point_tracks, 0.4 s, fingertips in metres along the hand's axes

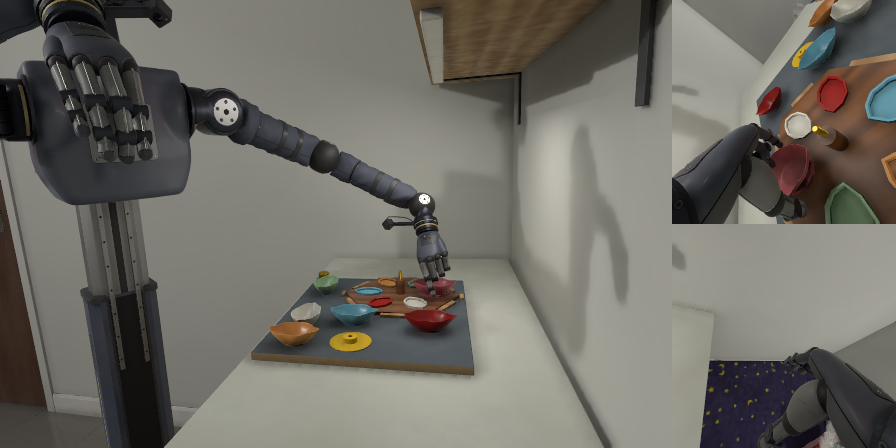R -223 -77 448, 6 98 18, 63 10 -77, 96, tips 15 -12 123, 21 106 124, 4 106 125, -13 107 122, -28 104 102. L 250 159 1108, 26 96 13, 22 -19 96, 57, tips 14 3 124, 15 -95 125, 6 -44 74, -10 -41 64, -22 -40 58. Base. Camera 1250, -6 -98 -19
0: (103.8, 26.8, 0.427)
1: (108.8, 150.4, 0.493)
2: (137.0, 147.1, 0.404)
3 thumb: (0.015, -0.012, 0.123)
4 index: (0.021, 0.106, 0.124)
5 middle: (0.004, 0.106, 0.125)
6 ring: (-0.013, 0.107, 0.122)
7 little: (-0.028, 0.104, 0.102)
10: (420.8, 240.3, 1.093)
11: (431.8, 279.8, 1.145)
12: (431.8, 289.5, 1.071)
13 thumb: (0.014, 0.003, 0.124)
14 index: (0.015, -0.095, 0.125)
15 middle: (0.006, -0.044, 0.074)
16 ring: (-0.010, -0.041, 0.064)
17 little: (-0.022, -0.040, 0.058)
base: (0.000, 0.000, 0.000)

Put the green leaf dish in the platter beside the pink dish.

0: (104.2, 26.8, 0.428)
1: (109.1, 150.2, 0.494)
2: (137.3, 146.9, 0.405)
10: (416.2, 218.7, 1.088)
11: (428.1, 259.5, 1.138)
12: (425.8, 267.8, 1.066)
13 thumb: (0.015, 0.003, 0.124)
16 ring: (-0.010, -0.041, 0.066)
17 little: (-0.021, -0.040, 0.059)
